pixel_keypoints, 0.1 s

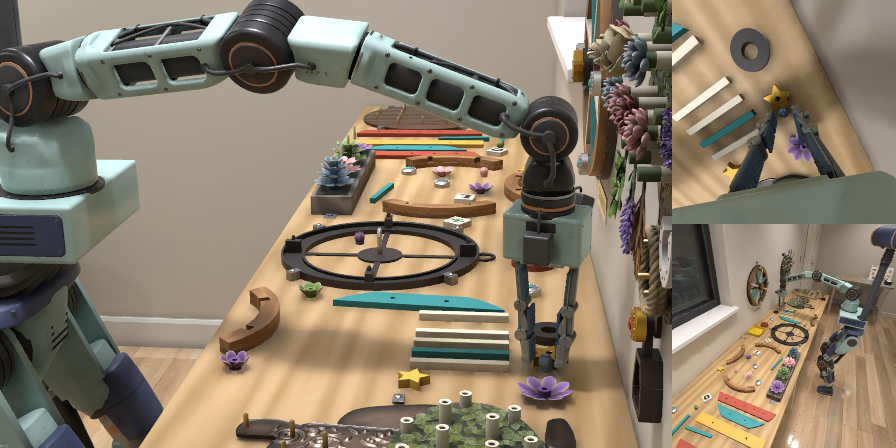R 261 153 1319, 5 94 33, 90 11 -43, 29. Base. Camera 1368, -3 -96 -29

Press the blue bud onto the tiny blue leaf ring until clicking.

R708555502696684498719690505 B500500500
